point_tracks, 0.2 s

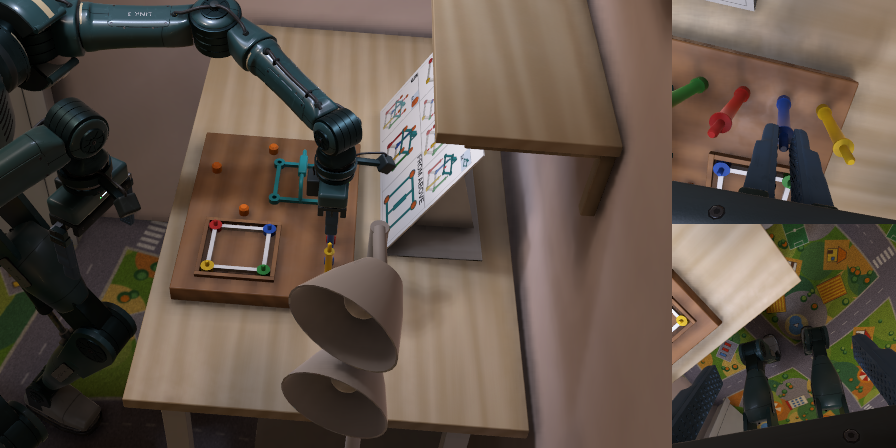R -331 26 1262, -5 69 72, -47 62 -63, 110. L -8 0 1556, -5 69 72, -6 72 -69, 12. Base. Camera 1262, 5 -69 -72
0: (86.2, 179.2, 1.175)
1: (127.6, 212.8, 1.302)
2: (68.5, 271.6, 1.221)
10: (334.1, 172.1, 1.470)
11: (330.1, 229.4, 1.546)
12: (331.2, 216.3, 1.567)
base: (0.000, 0.000, 0.000)

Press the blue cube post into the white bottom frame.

0: (86.2, 179.3, 1.175)
1: (127.6, 212.8, 1.303)
2: (68.5, 271.6, 1.221)
10: (333.9, 172.2, 1.470)
11: (330.1, 227.2, 1.549)
12: (330.9, 218.7, 1.563)
